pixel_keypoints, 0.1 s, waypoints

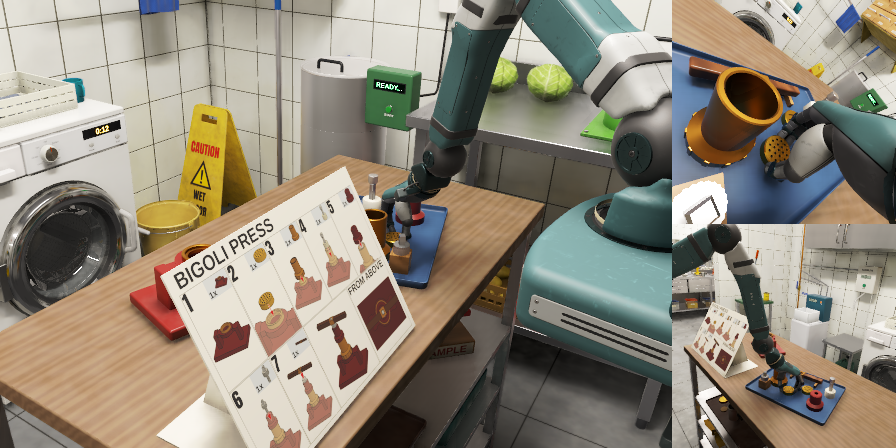R 123 23 1312, -3 90 44, -47 -40 79, 40, tips 15 19 124, 21 74 125, 4 73 125. Base. Camera 617, 3 -90 -44

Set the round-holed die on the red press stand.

R562428497564515501552502492t501520496i499486497m500492498 B500500500
